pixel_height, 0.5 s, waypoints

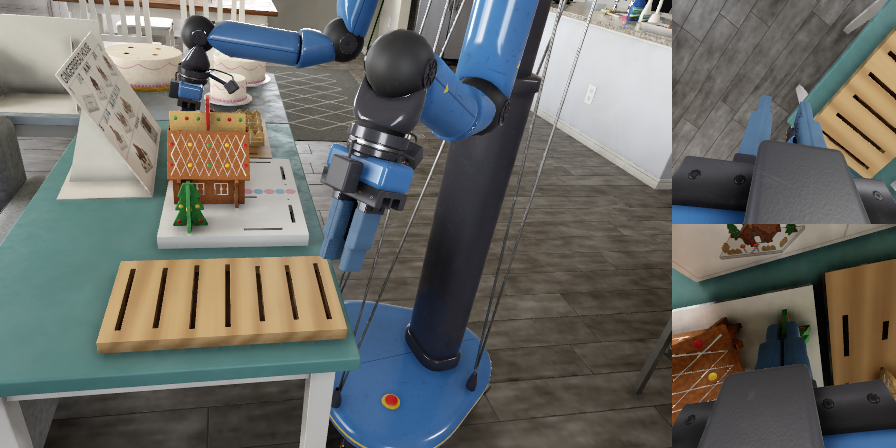R -310 439 1127, -17 98 -3, -18 0 98, 7. L 38 332 500, -19 94 -28, -63 10 77, 26. Base. Camera 549, 5 50 86, 100 -9 0

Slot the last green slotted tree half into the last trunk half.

R185131108500500500519 L341254217 B500500500
